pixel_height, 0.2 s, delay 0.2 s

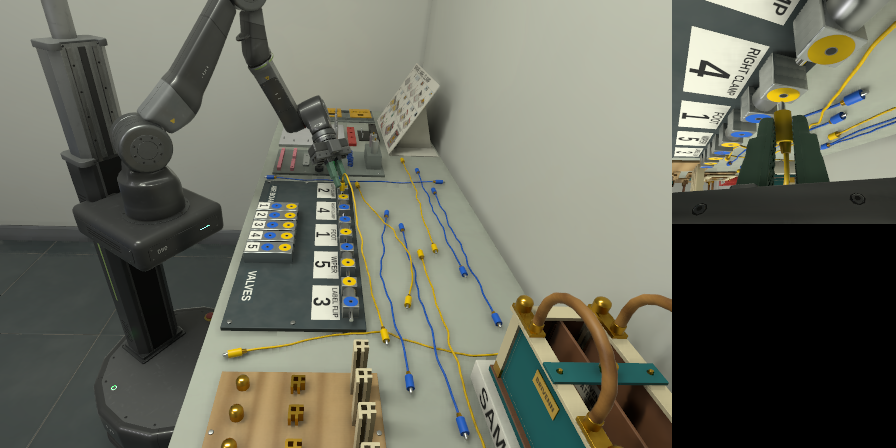R 33 495 1019, 37 71 -60, 86 0 52, 13. Camera 570, 2 53 85, 100 -4 0

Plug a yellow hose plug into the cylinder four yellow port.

R341182076500500500488
